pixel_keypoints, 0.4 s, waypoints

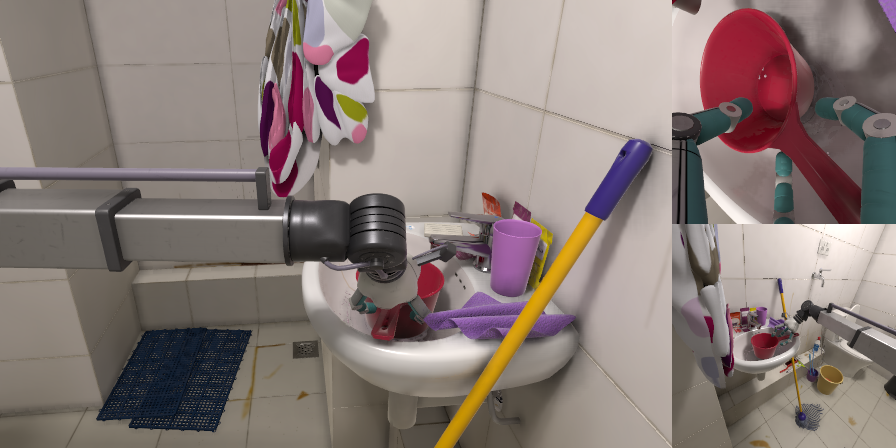R 97 123 740, 20 46 86, -22 88 -42, 65, tips 0 -41 146, 35 20 147, -36 20 146. Camera 1265, -1 -92 -40

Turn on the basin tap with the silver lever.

R553472434566490447556568443t500500500i500500500m500500500
